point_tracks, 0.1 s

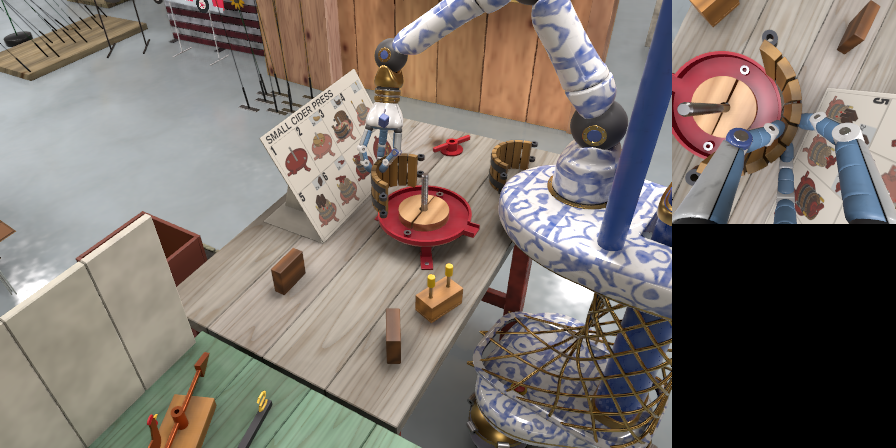R 104 -137 1339, -8 96 28, -80 -23 56, 22, tips 0 -7 147, 21 13 147, -20 15 147. Base. Camera 914, -8 -78 -62
0: (384.3, 113.8, 1.306)
1: (386.6, 166.6, 1.327)
2: (371.7, 163.6, 1.351)
3: (0.000, -0.007, 0.147)
4: (0.021, 0.013, 0.147)
5: (-0.020, 0.015, 0.147)
base: (0.000, 0.000, 0.000)

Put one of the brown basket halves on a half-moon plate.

0: (391.4, 114.7, 1.323)
1: (392.7, 166.3, 1.346)
2: (382.6, 164.9, 1.360)
3: (0.000, 0.015, 0.133)
4: (0.015, -0.005, 0.141)
5: (-0.016, -0.004, 0.142)
